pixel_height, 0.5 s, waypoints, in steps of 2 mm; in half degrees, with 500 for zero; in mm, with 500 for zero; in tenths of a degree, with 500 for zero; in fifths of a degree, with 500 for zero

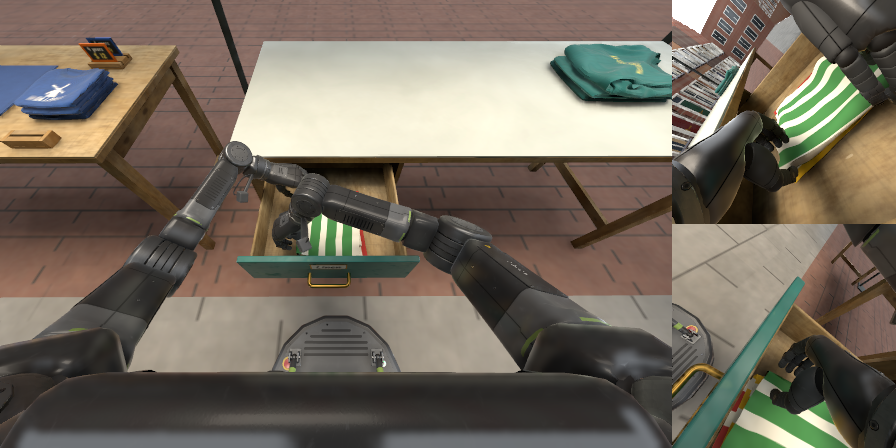R -112 591 269, 21 98 0, -98 21 0, 35, tips 15 22 124, 21 72 125, 4 72 125, -13 72 122, -27 73 110. L -119 592 449, 21 97 15, -98 20 2, 38, tips 15 -20 124, 21 -73 125, 4 -74 125, -12 -74 122, -27 -76 109. Base. Head 0 54. Camera 1293, 0 87 50, 100 0 0

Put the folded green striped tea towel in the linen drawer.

R292225402501507513499t500500500i500501501m500500500r500499500l500500500 L288173402499492506501t500501500i500500500m500500500r500500500l499500500 B500500500 E499500
